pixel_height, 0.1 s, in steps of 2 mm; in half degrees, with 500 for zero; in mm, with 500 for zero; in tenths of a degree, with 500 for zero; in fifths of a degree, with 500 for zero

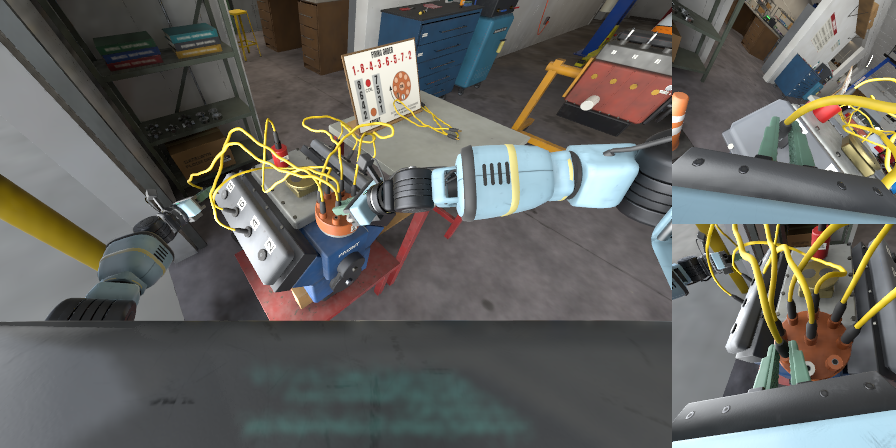R 12 424 385, -62 67 41, 55 0 83, 15. L -438 534 562, 33 13 94, 85 -48 -23, 14. Base. Head 0 52. Camera 1416, 0 79 62, 100 0 0

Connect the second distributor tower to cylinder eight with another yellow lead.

R338208495500500500493 L211190437499501500487 B500500500
